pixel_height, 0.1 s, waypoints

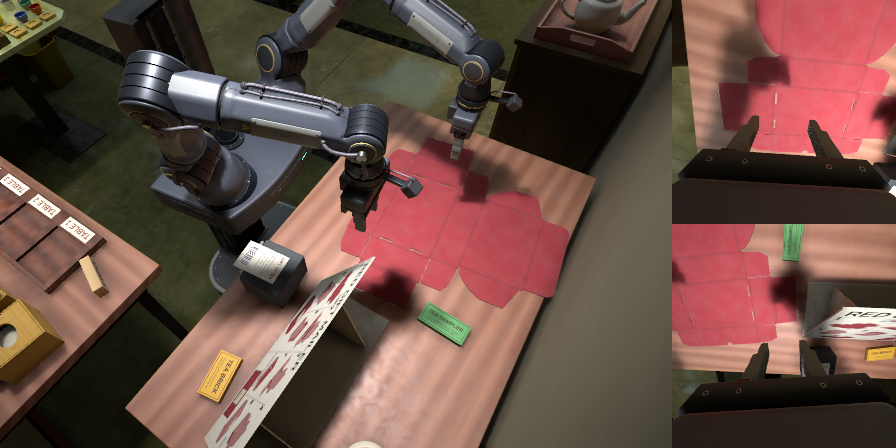R 13 684 478, 0 100 3, -45 3 -89, 43. L 251 770 738, -2 100 -3, -45 -4 -89, 70. Base. Camera 955, -6 83 56, 100 7 0

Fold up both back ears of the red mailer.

R383229223497499500495 L468151138504499498469 B500500500
